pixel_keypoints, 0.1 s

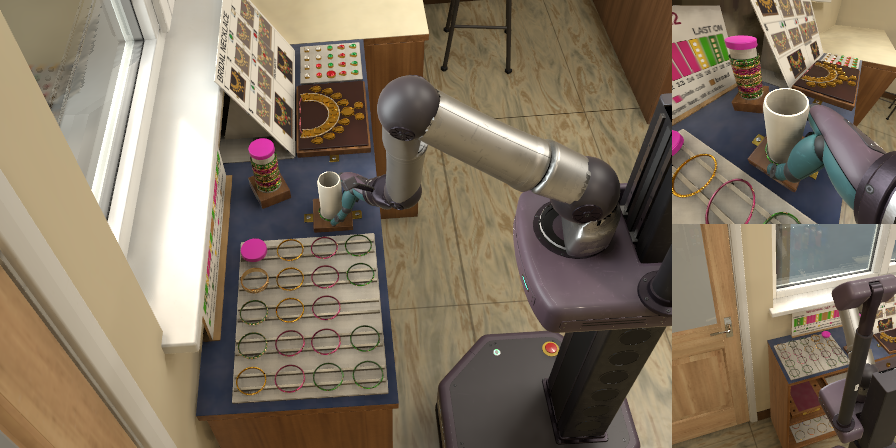R -11 -37 1640, -51 59 62, -25 -79 56, 60, tips 15 9 125, 24 83 126, 6 87 125, -10 41 62, -21 40 56. Base. Camera 1297, -6 -62 -78

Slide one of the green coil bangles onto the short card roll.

R522424500499497499490453501t500498500i500503500m500500500r500500502l500500502
